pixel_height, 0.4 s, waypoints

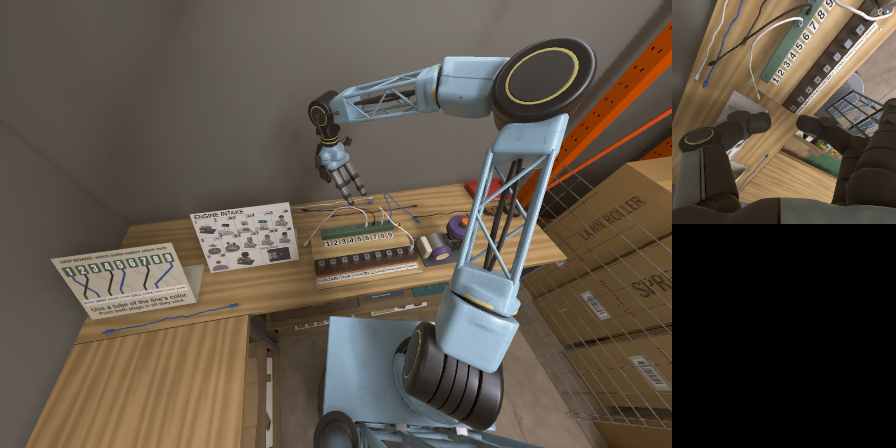R -9 593 637, 6 100 -4, 69 -7 -72, 31, tips 0 -28 158, 30 125 157, 0 26 160, -30 122 159. Base. Head 3 53. Camera 1004, 0 80 60, 100 0 0

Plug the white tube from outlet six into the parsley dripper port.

R311196347469512523500t500500501i500500500m500501500r500503497 B500500500
